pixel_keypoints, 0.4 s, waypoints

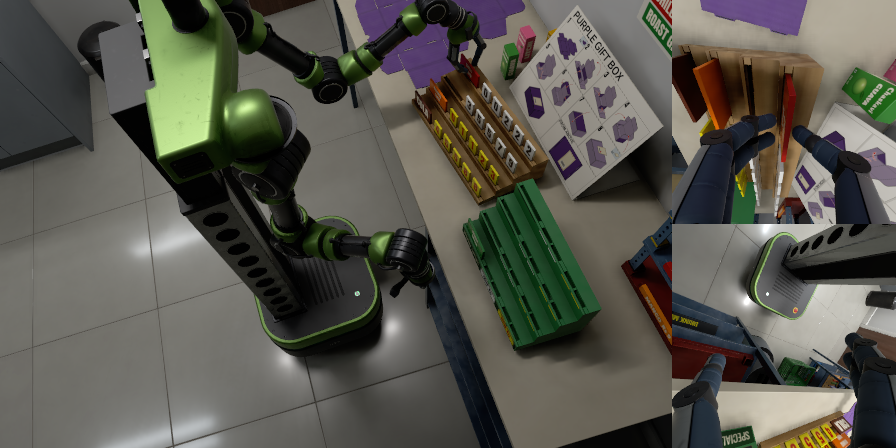R 167 111 1365, -17 5 98, -77 -63 -10, 126, tips 0 -75 146, 12 74 147, -12 74 147. L 381 -459 1532, 31 61 73, 90 -44 -2, 17, tips 0 18 145, 12 -17 147, -12 -17 147. Base. Camera 2210, -15 -44 -89

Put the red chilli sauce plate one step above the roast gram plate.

R579566500585589500542537500m500500500 L625206500634258501627264500t500493500i500508500m500508500 B500500500
